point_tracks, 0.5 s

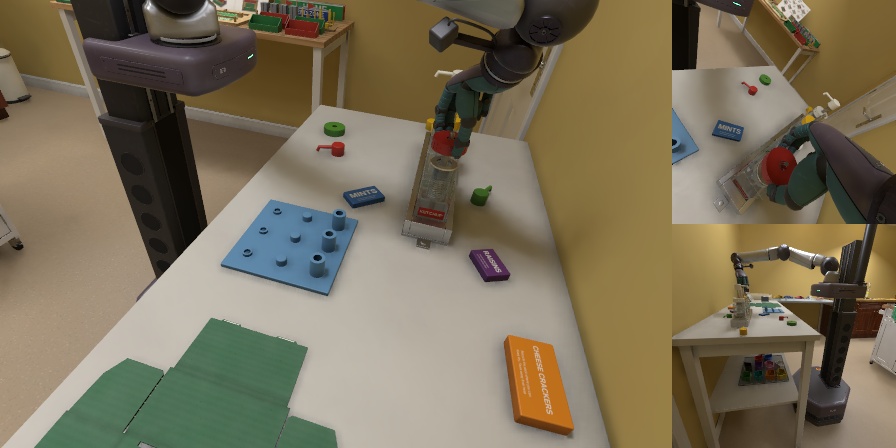R 186 -137 589, -7 77 63, -9 -63 77, 49, tips 15 14 124, 24 78 125, 5 77 125, -10 41 58, -21 41 52. Base. Camera 1289, 7 -77 -63
0: (472.2, 60.7, 0.514)
1: (457.0, 148.9, 0.563)
2: (442.9, 129.5, 0.616)
3: (0.015, 0.014, 0.124)
4: (0.024, 0.078, 0.125)
5: (0.005, 0.077, 0.125)
6: (-0.010, 0.041, 0.058)
7: (-0.021, 0.041, 0.052)
base: (0.000, 0.000, 0.000)

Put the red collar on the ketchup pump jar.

0: (468.0, 76.1, 0.526)
1: (451.9, 158.7, 0.581)
2: (441.3, 143.0, 0.623)
3: (0.017, 0.043, 0.117)
4: (0.022, 0.061, 0.123)
5: (0.005, 0.063, 0.121)
6: (-0.011, 0.042, 0.056)
7: (-0.021, 0.042, 0.051)
